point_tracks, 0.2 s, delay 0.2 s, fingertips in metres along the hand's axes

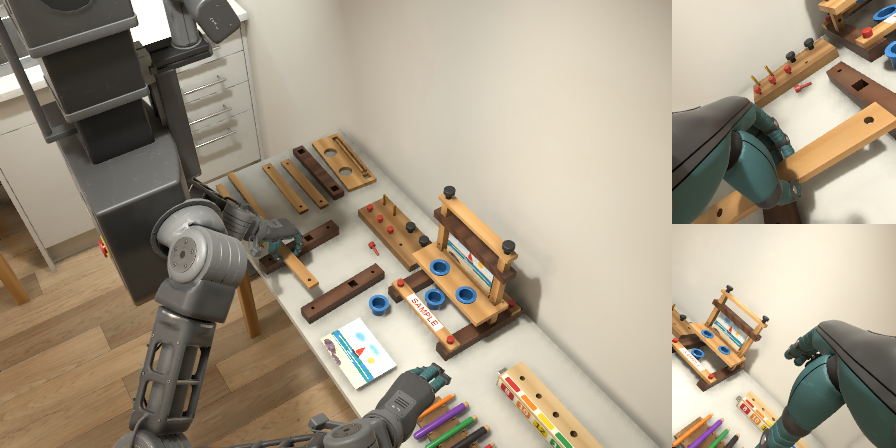R 128 295 1075, 29 38 88, 56 -81 17, 96, tips 15 -12 123, 21 106 124, 4 106 125, -13 107 122. L -125 78 1678, 9 64 76, -80 50 -33, 25, tips 15 -26 124, 24 -66 125, 6 -66 125, -10 -43 56. Base. Camera 1366, -3 -68 -73
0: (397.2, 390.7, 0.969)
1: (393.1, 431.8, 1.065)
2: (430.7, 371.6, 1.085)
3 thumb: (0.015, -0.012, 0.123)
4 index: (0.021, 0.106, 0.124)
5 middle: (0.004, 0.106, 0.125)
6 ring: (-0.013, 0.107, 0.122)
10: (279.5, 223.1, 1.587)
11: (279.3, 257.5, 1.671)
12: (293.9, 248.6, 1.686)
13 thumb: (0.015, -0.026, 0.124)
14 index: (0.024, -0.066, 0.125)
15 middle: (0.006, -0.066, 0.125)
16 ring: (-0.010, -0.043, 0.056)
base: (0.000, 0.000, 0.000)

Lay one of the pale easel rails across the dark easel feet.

0: (397.3, 390.8, 0.969)
1: (393.1, 431.9, 1.065)
2: (430.7, 371.6, 1.085)
10: (281.0, 245.1, 1.569)
11: (283.3, 277.4, 1.655)
12: (293.2, 271.1, 1.665)
13 thumb: (0.016, -0.040, 0.120)
14 index: (0.023, -0.060, 0.124)
15 middle: (0.006, -0.059, 0.122)
